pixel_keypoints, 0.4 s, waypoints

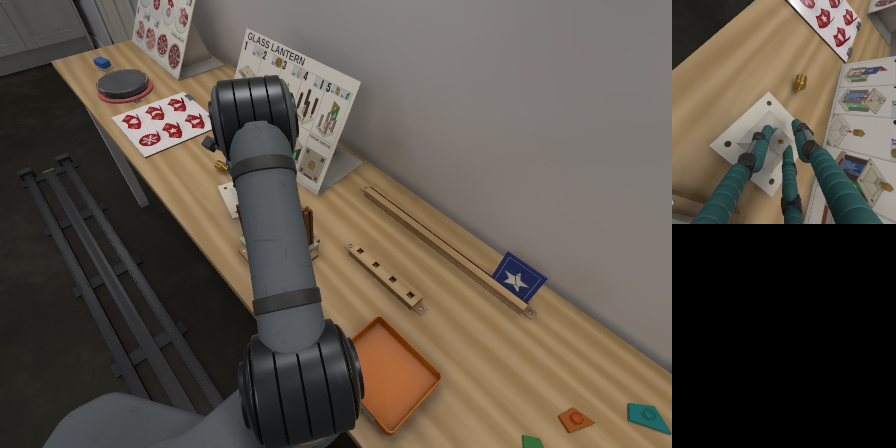R -231 -114 933, -30 13 94, -38 -93 0, 35. Base. Camera 1490, 2 -65 -76

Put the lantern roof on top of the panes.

R411331337405372356402360355 B500500500
